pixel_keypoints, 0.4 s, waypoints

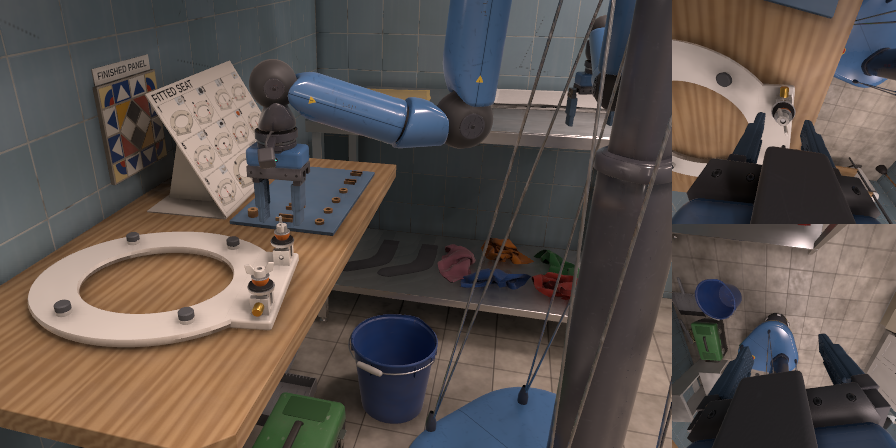R 663 -270 1496, 2 91 42, 100 -1 -1, 94. L -94 -16 987, 2 91 42, 96 10 -25, 52. Base. Camera 509, -2 -91 -42

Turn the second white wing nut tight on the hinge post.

R759275500729345500772344500 L459380448489489448437481453 B500500500
